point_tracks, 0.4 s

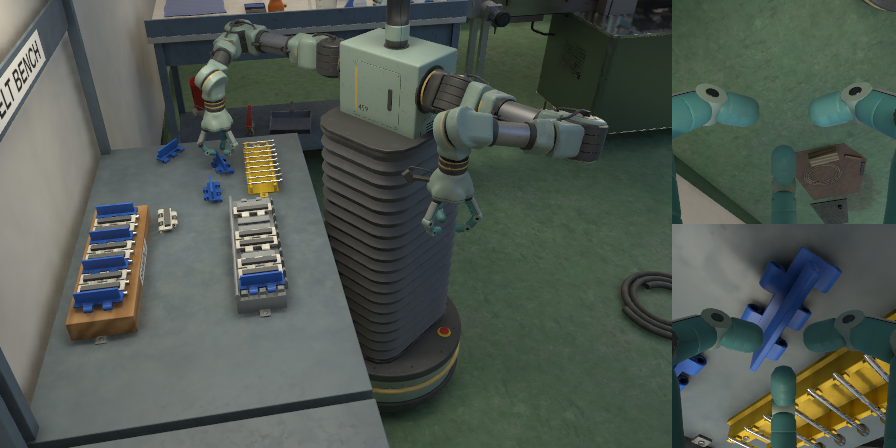R -359 -222 1847, 1 82 58, 90 -26 36, 30, tips 0 -23 132, 19 11 132, -20 11 132. L 236 11 1274, 1 82 58, -19 -56 80, 36, tips 0 26 132, 23 -13 132, -22 -13 132. Base. Camera 942, -1 -81 -58
0: (215.4, 116.6, 1.778)
1: (212.5, 153.7, 1.838)
2: (227.9, 150.2, 1.856)
3: (0.000, -0.023, 0.132)
4: (0.019, 0.011, 0.132)
5: (-0.020, 0.011, 0.132)
10: (450.2, 180.0, 1.205)
11: (440.2, 220.6, 1.297)
12: (449.0, 235.4, 1.252)
13: (0.000, 0.026, 0.132)
14: (0.023, -0.013, 0.132)
15: (-0.022, -0.013, 0.132)
base: (0.000, 0.000, 0.000)

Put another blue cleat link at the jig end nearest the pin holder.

0: (215.6, 120.2, 1.786)
1: (213.8, 156.8, 1.848)
2: (226.9, 153.8, 1.863)
3: (0.000, -0.019, 0.132)
4: (0.016, 0.009, 0.132)
5: (-0.016, 0.009, 0.132)
10: (450.2, 180.1, 1.205)
11: (440.2, 220.7, 1.297)
12: (449.0, 235.5, 1.252)
13: (0.000, 0.027, 0.132)
15: (-0.022, -0.013, 0.133)
